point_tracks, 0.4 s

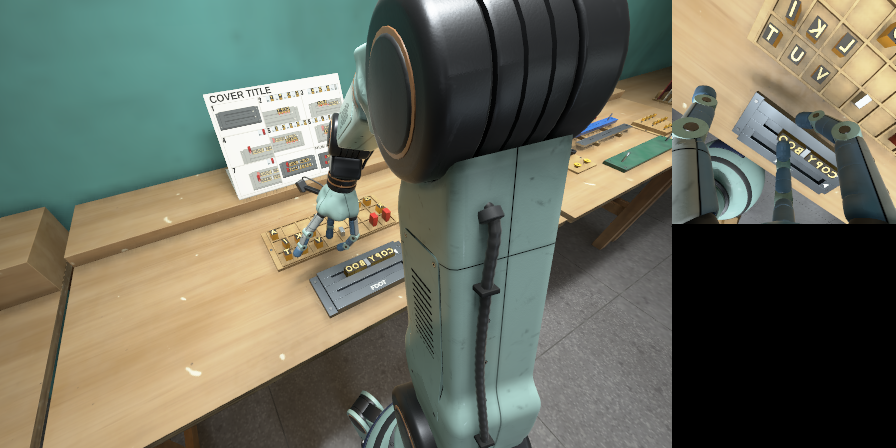R -12 39 652, -15 78 61, 81 -26 52, 75, tips 0 -87 145, 21 11 147, -22 12 147. Base. Camera 577, 0 -72 -69
0: (337.8, 196.9, 0.579)
1: (312.5, 245.9, 0.628)
2: (346.1, 234.2, 0.677)
3: (0.000, -0.087, 0.145)
4: (0.021, 0.011, 0.147)
5: (-0.022, 0.012, 0.147)
base: (0.000, 0.000, 0.000)

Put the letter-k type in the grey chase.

0: (309.6, 180.4, 0.626)
1: (289.3, 228.9, 0.669)
2: (320.1, 217.1, 0.726)
3: (0.000, -0.088, 0.145)
4: (0.022, 0.012, 0.147)
